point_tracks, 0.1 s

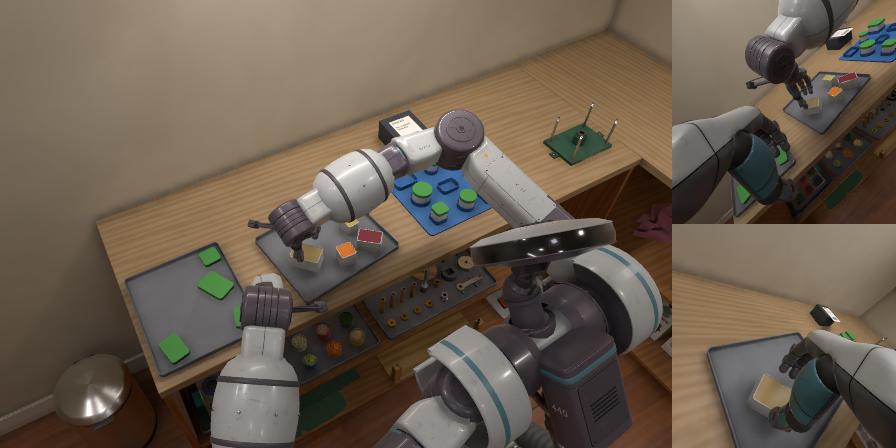R -82 54 1487, 1 65 76, 30 -72 62, 62, tips 21 17 153, 33 99 155, 9 100 155. L -132 205 1213, 1 65 76, 28 73 -63, 49, tips 21 -23 154, 34 -92 154, 9 -93 155. Base. Camera 1248, -1 -65 -76
0: (301.9, 213.3, 1.397)
1: (299.3, 254.9, 1.462)
2: (309.5, 232.0, 1.513)
3: (0.021, 0.017, 0.153)
4: (0.033, 0.099, 0.155)
5: (0.009, 0.100, 0.155)
10: (269.0, 285.8, 1.121)
11: (277.8, 330.4, 1.191)
12: (271.0, 303.9, 1.234)
13: (0.021, -0.023, 0.154)
14: (0.034, -0.092, 0.154)
15: (0.009, -0.093, 0.155)
base: (0.000, 0.000, 0.000)

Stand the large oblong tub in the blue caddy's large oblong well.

0: (302.3, 218.0, 1.410)
1: (299.7, 259.0, 1.476)
2: (309.8, 236.2, 1.527)
3: (0.022, 0.017, 0.153)
4: (0.033, 0.100, 0.155)
10: (269.0, 285.8, 1.122)
11: (277.7, 330.4, 1.191)
12: (271.0, 304.0, 1.234)
